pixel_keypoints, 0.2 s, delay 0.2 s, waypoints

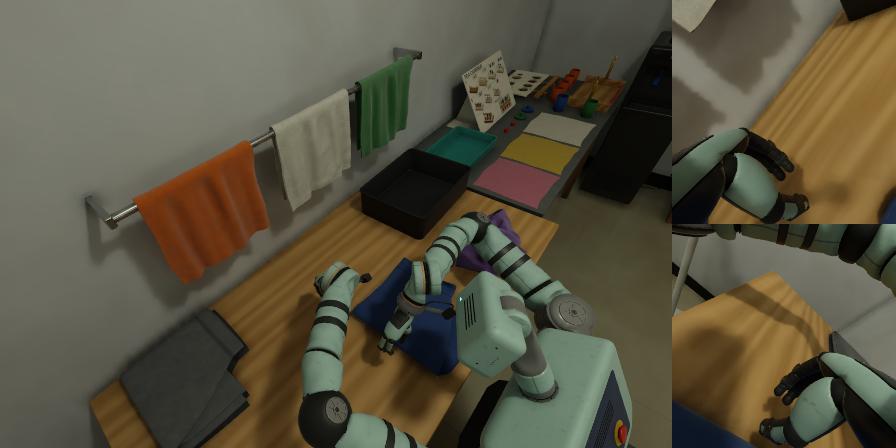R 149 302 831, 10 73 68, -81 45 -37, 26, tips 12 20 105, 18 59 105, 3 58 105. L -21 208 954, 9 74 67, 60 49 -63, 26, tips 13 -20 105, 18 -58 105, 3 -59 105. Base. Camera 1644, -9 -73 -68

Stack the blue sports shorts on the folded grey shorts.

R564639494568670495555686494t500500500i500500500m500500500 L490565493499613494489597494t500500500 B434462503
